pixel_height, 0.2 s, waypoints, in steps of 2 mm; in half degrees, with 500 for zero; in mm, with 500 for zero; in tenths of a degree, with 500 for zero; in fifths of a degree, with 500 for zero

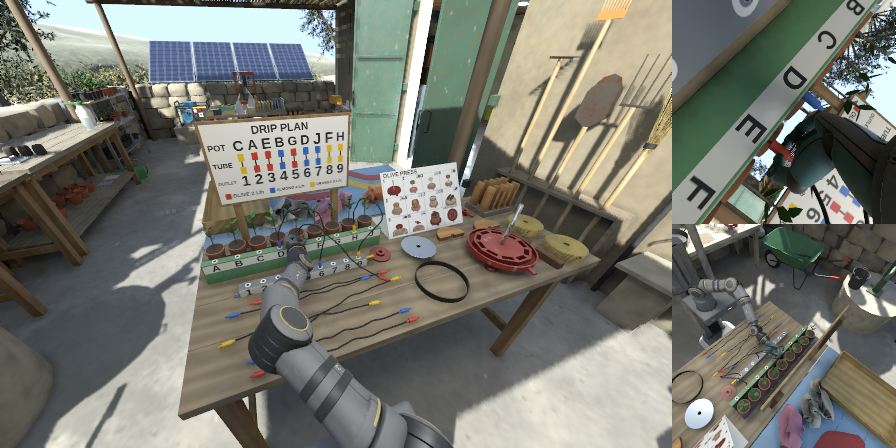R -137 556 725, 37 17 91, -93 0 38, 1, tips 16 29 90, 16 48 91, 5 37 53. Base. Head -20 34. Camera 1513, 0 57 82, 100 0 0

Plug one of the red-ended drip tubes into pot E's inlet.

R299236477500500500499t502517491i503485490m500500500 B500500500
